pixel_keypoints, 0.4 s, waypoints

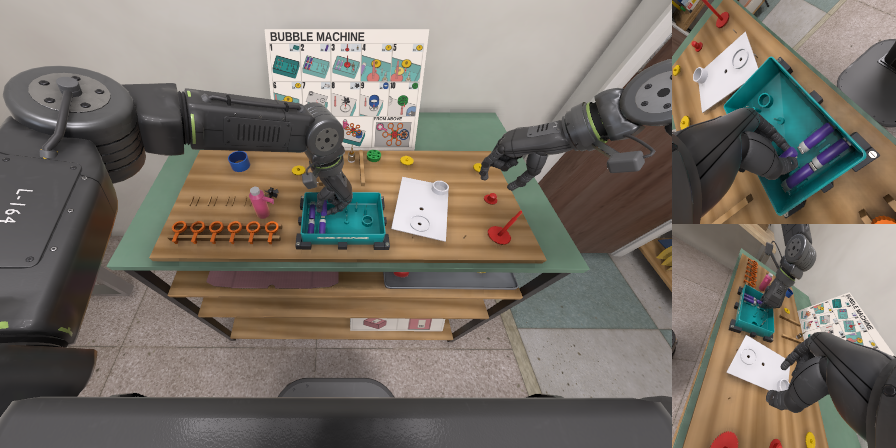R 290 -78 466, 0 58 82, -86 -42 30, 20, tips 12 17 104, 12 62 105, 6 37 62, -8 34 56, -18 33 50. L -25 -32 598, -47 52 72, -88 -27 -38, 3, tips 13 -29 104, 13 -50 105, 6 -38 53, -8 -36 47, -18 -35 42. Base. Head 0 54. Camera 523, 0 -58 -82

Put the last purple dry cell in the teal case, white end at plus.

R704342500671438501651428498t500500500i500500500m500500500r500499500l501500499 L515431509484479511491482506t501493498i501506498m500500500r500500500l500500501 B500500501
